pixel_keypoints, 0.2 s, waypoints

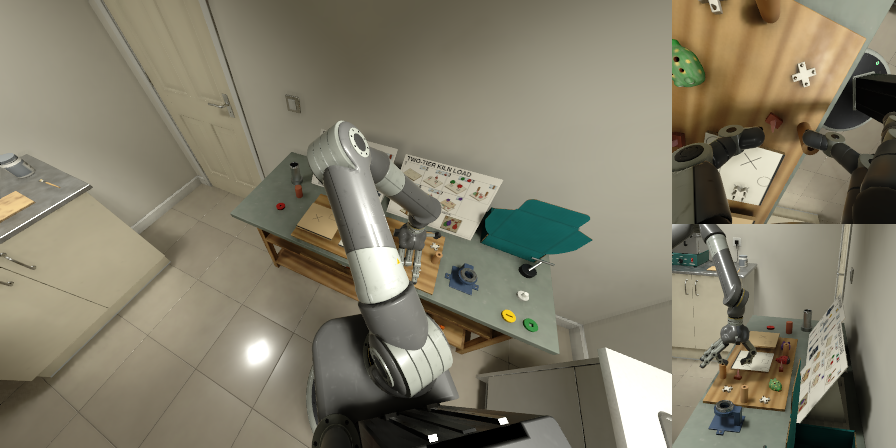R 280 123 930, 0 63 78, -13 77 -62, 46, tips 0 -36 158, 30 124 157, 0 33 160, -30 125 157. Base. Camera 906, 0 -61 -80

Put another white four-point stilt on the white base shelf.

R585527489578544485575560495t500500500i500500500m500500500r500500500 B500500500
